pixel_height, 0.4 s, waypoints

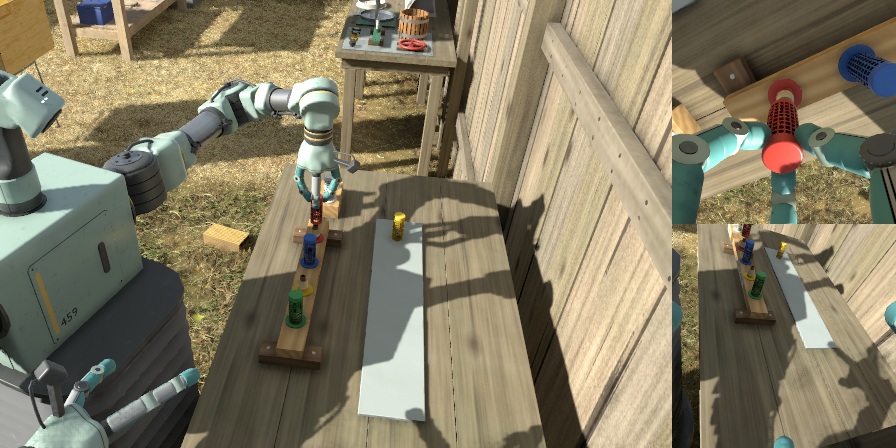R -201 597 425, 49 35 80, 82 12 -56, 142, tips 0 -82 147, 71 41 147, -71 41 147. L -14 716 1062, 0 100 0, -3 0 -100, 20, tips 0 17 145, 16 -9 145, -15 -9 145. Base. Camera 877, 2 59 80, 100 -4 0

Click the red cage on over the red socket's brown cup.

R149404280500500500500 L315208137501500500485t500476485i470518477m531518476 B500500500
